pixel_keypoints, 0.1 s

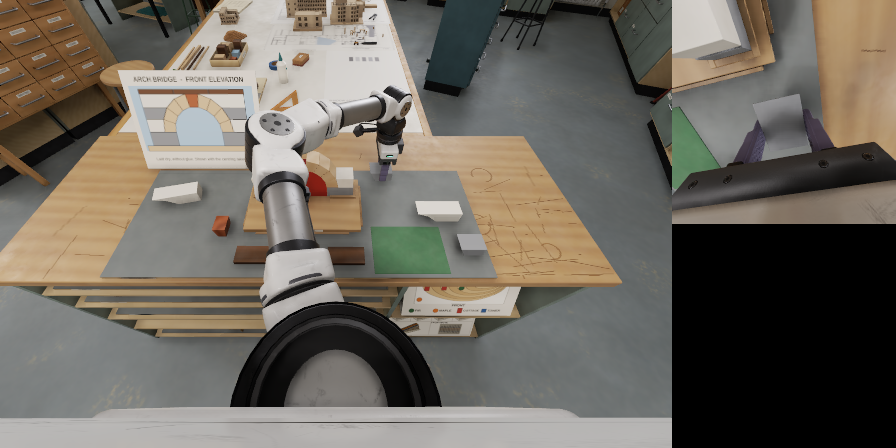R 145 -169 807, 0 57 82, 0 -82 57, 49. Base. Head 0 55. Camera 633, 0 -57 -82

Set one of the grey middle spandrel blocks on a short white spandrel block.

R542358442537420451535400447 B500500500
